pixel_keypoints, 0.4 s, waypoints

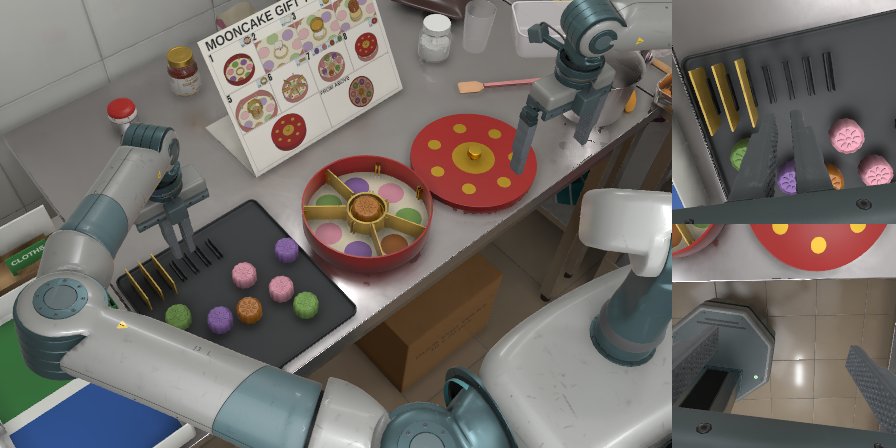R 364 -126 1232, 0 60 80, 87 -39 29, 128. L -274 41 1291, 2 60 80, 82 -47 33, 14. Camera 1159, 0 -60 -80

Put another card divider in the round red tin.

R729311500677413500744366500 L309496520331548519315562518
